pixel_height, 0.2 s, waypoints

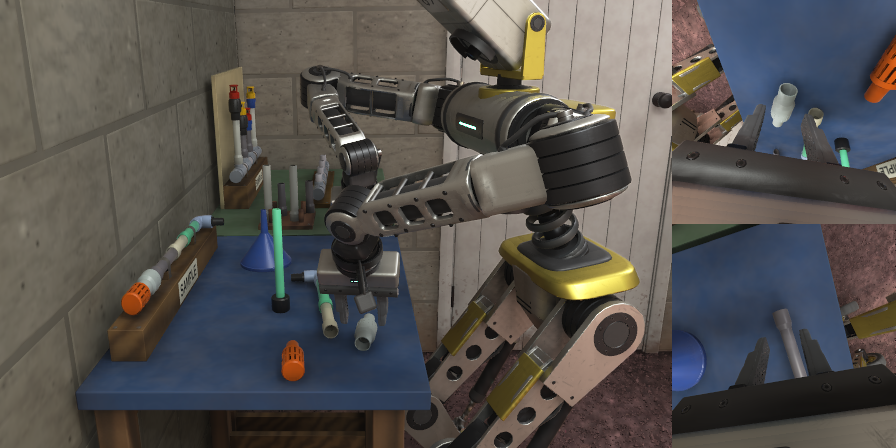R 42 412 1251, 2 90 45, 100 0 -5, 40. L 34 413 874, 7 89 45, -99 0 16, 47. Base. Camera 472, -1 29 96, 100 2 0

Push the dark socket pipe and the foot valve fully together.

R360236060502489500500 L362314060 B500500500
